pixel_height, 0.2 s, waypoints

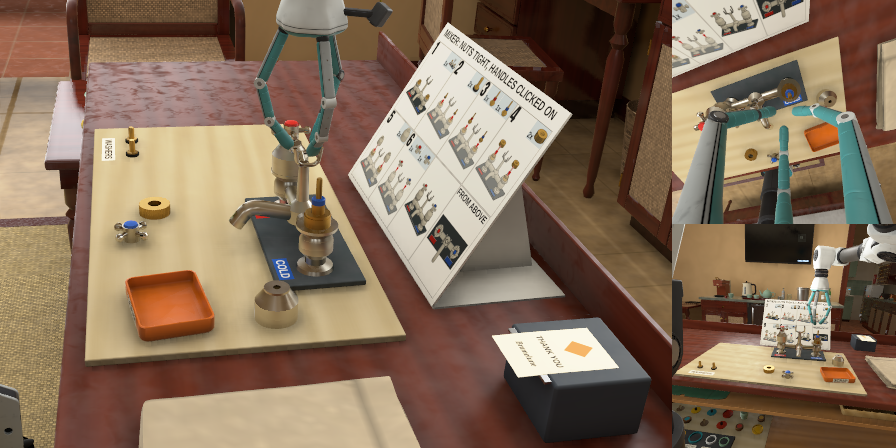R -15 430 1069, -1 100 0, -57 0 -82, 28, tips 0 -20 200, 18 10 199, -18 10 200. Base. Camera 626, 3 45 89, 100 -6 0

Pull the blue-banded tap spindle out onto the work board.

R319162172499522499501t500500500i500500500m500500500 B500500500
